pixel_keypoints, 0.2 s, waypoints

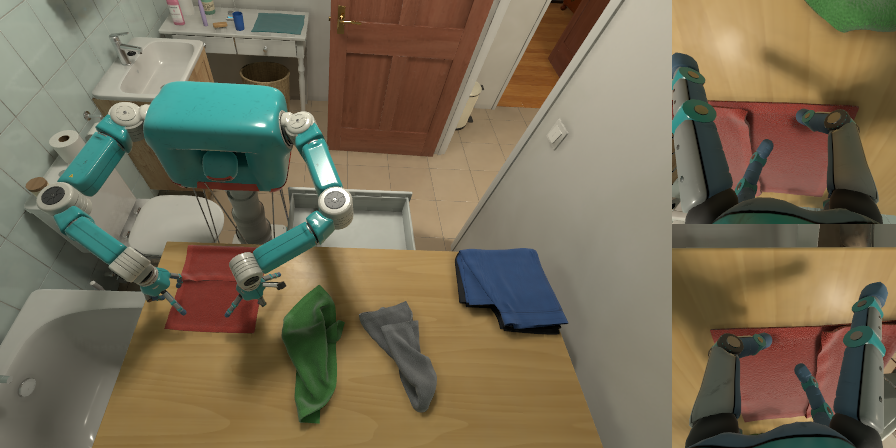R -519 210 1015, 3 50 86, 73 -60 32, 40, tips 0 -27 123, 92 0 112, 0 27 123, -96 0 108. L -256 223 1020, -12 49 86, 68 67 -29, 40, tips 0 27 123, 96 0 108, 0 -27 123, -96 0 109. Base. Camera 1881, 4 -57 -82

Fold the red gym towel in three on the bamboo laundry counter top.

R311594482321625481341603486t500500500i504500496m500500500r500500500 L412601481423632480409608485t500500500i500500500m500500500r500500500 B500500500
